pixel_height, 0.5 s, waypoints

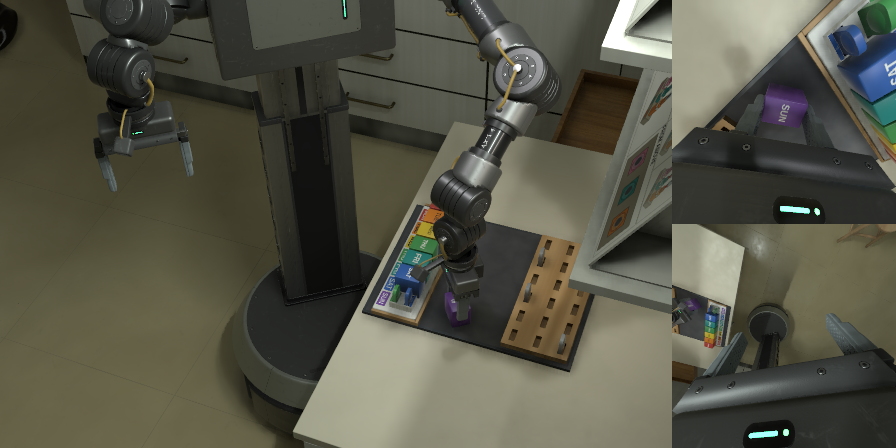R -368 1085 1187, 0 100 0, -98 0 -22, 110. L 127 1555 1289, 0 100 0, -22 0 98, 51. Base. Camera 1606, -5 71 70, 100 7 0

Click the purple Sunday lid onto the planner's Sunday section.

R150173520 L451290085500522500489 B500500499
